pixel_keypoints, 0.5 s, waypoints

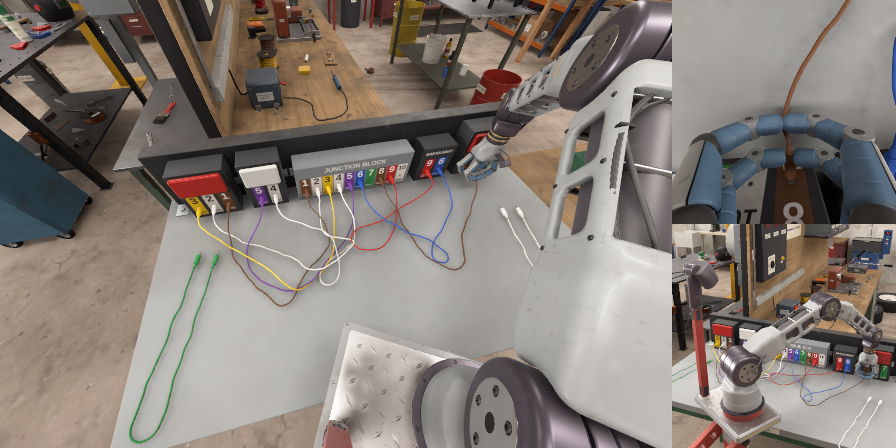R 484 -170 801, -1 57 82, -98 14 -11, 0, tips 18 -7 130, 18 6 131, -18 16 129, -18 -6 129. Base. Head 16 55. Camera 594, 0 -57 -82

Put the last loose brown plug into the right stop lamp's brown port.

R651384504635425503630426503t500518486i500471475m500475483r500525479 B500500500
